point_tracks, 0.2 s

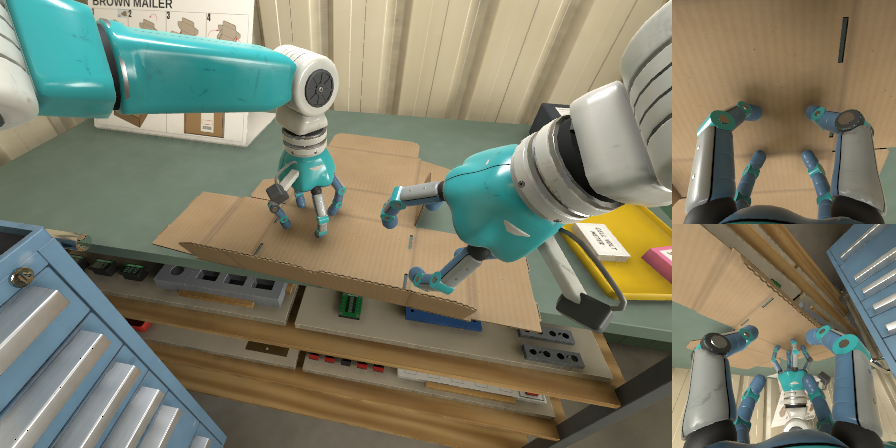R 92 12 309, -33 31 89, -89 -41 -18, 71, tips 0 -45 124, 39 0 123, 0 40 123, -40 0 123. L -44 -14 513, -1 74 68, -91 28 -32, 66, tips 0 39 123, 40 0 123, 0 -40 123, -40 0 123. Base. Head 9 42. Camera 351, 0 -74 -67
0: (534.9, 184.9, 0.202)
1: (463.9, 253.4, 0.318)
2: (387.6, 216.6, 0.301)
3: (0.000, -0.045, 0.124)
4: (0.039, 0.000, 0.123)
5: (0.000, 0.040, 0.123)
6: (-0.040, 0.000, 0.123)
10: (304.5, 150.0, 0.432)
11: (284.0, 221.7, 0.500)
12: (332.0, 207.7, 0.527)
13: (0.000, 0.039, 0.123)
14: (0.040, 0.000, 0.123)
15: (0.000, -0.040, 0.123)
16: (-0.040, 0.000, 0.123)
base: (0.000, 0.000, 0.000)
head: (0.152, 0.739)

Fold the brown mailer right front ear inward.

0: (606.9, 217.2, 0.189)
1: (511.9, 276.9, 0.303)
2: (434.7, 242.5, 0.292)
3: (0.000, -0.040, 0.123)
5: (0.000, 0.040, 0.124)
6: (-0.040, 0.000, 0.124)
10: (304.3, 155.4, 0.435)
11: (283.3, 225.5, 0.503)
12: (330.7, 211.8, 0.531)
14: (0.046, 0.000, 0.124)
15: (0.000, -0.039, 0.123)
